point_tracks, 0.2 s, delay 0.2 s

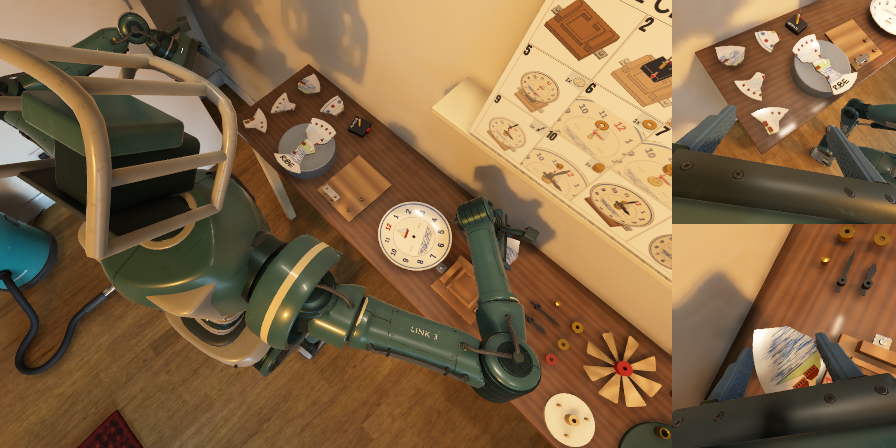R 414 64 843, 62 40 67, -20 91 -35, 74. L -320 -387 930, 68 29 67, -5 93 -36, 110. Base. Camera 906, -6 -37 -93
0: (488.8, 230.3, 0.763)
1: (505.3, 231.4, 0.860)
2: (504.1, 267.8, 0.827)
10: (171.4, 51.1, 0.850)
11: (211.6, 98.5, 0.907)
12: (220.2, 60.6, 0.953)
base: (0.000, 0.000, 0.000)

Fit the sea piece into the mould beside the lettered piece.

0: (466.4, 220.0, 0.748)
1: (475.1, 211.6, 0.857)
2: (489.5, 245.3, 0.824)
10: (171.4, 51.1, 0.850)
11: (211.6, 98.5, 0.907)
12: (220.2, 60.5, 0.953)
